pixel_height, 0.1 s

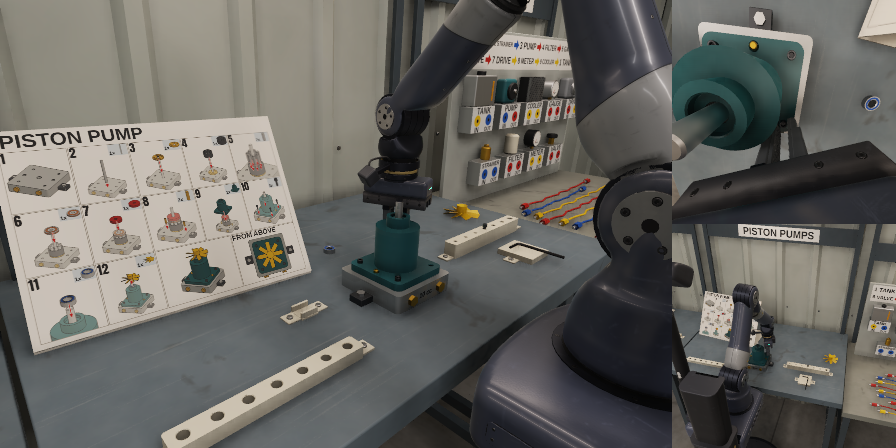R 109 296 719, 0 100 -1, -90 0 43, 13. Base. Camera 352, 0 34 94, 100 -1 0

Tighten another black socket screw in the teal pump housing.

R392241056500446500500 B500500500
